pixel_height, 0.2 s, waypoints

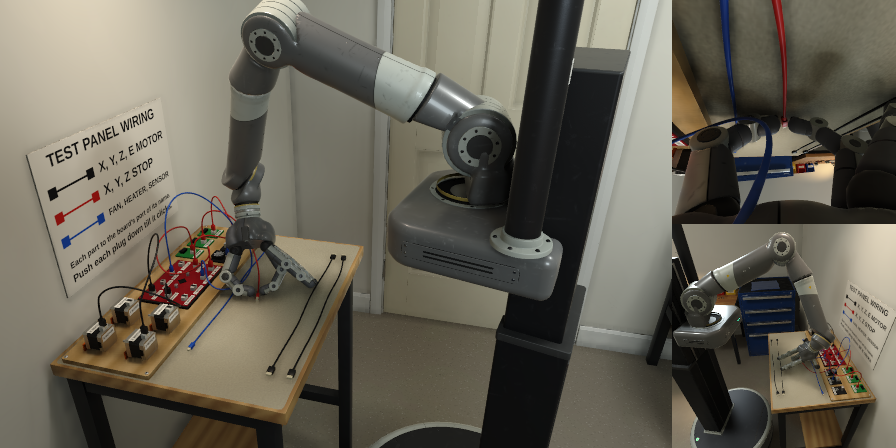R -185 686 1001, 12 85 -51, 99 -11 5, 9, tips 0 -17 158, 30 125 156, 0 15 160, -30 124 157. Base. Camera 694, 0 45 89, 100 1 0

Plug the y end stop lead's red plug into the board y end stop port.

R256293008500500500498t500502500m500498500r500500500 B500500500
